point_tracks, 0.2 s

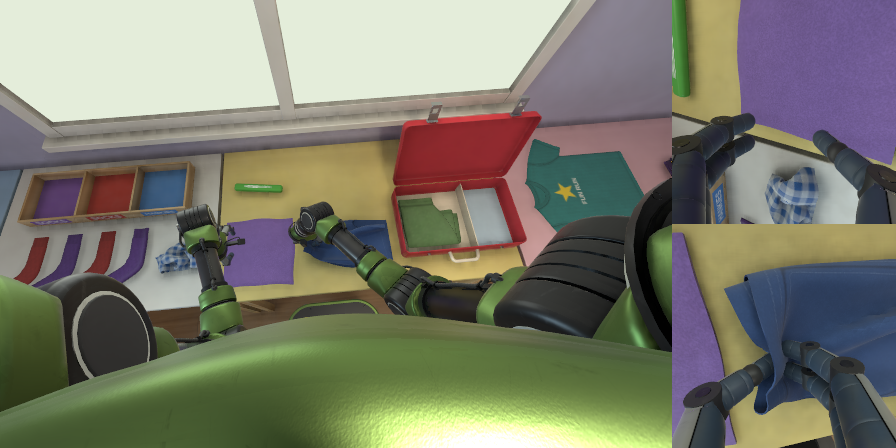R -87 63 1004, 16 32 93, 98 -15 -11, 1, tips 0 -13 142, 12 5 146, -12 5 146. L -353 67 936, -3 2 100, 9 100 -2, 54, tips 0 36 145, 12 -35 146, -12 -35 147. Base. Head -6 69. Camera 1001, 0 -36 -93
0: (301.7, 230.6, 0.892)
1: (307.8, 241.0, 1.005)
2: (313.6, 240.1, 1.003)
3: (0.000, -0.013, 0.142)
4: (0.012, 0.005, 0.146)
5: (-0.012, 0.005, 0.146)
10: (214.6, 245.4, 0.816)
11: (229.8, 254.4, 0.936)
12: (228.0, 232.2, 0.937)
13: (0.000, 0.036, 0.145)
14: (0.012, -0.035, 0.146)
15: (-0.012, -0.035, 0.147)
base: (0.000, 0.000, 0.000)
head: (-0.098, 1.201)

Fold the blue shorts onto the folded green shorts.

0: (303.0, 228.9, 0.876)
1: (308.8, 239.3, 0.989)
2: (314.3, 238.5, 0.987)
3: (0.000, 0.004, 0.135)
4: (0.012, -0.011, 0.137)
5: (-0.012, -0.011, 0.137)
10: (214.7, 245.4, 0.817)
11: (229.9, 254.4, 0.936)
12: (228.0, 232.1, 0.937)
head: (-0.096, 1.200)
